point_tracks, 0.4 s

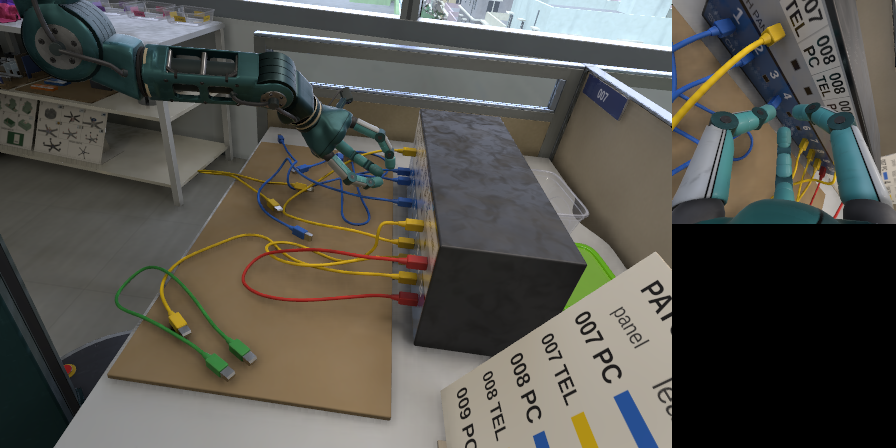R 77 -95 741, 79 55 26, 20 17 -97, 24, tips 0 -20 153, 18 10 153, -18 10 152. Base. Camera 442, 7 -82 -57
0: (324.5, 128.8, 0.709)
1: (374.9, 169.2, 0.762)
2: (382.3, 170.5, 0.719)
3: (0.000, -0.020, 0.153)
4: (0.018, 0.010, 0.153)
5: (-0.018, 0.010, 0.152)
base: (0.000, 0.000, 0.000)

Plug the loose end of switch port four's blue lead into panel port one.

0: (322.1, 128.3, 0.708)
1: (372.4, 169.5, 0.760)
2: (379.4, 170.9, 0.718)
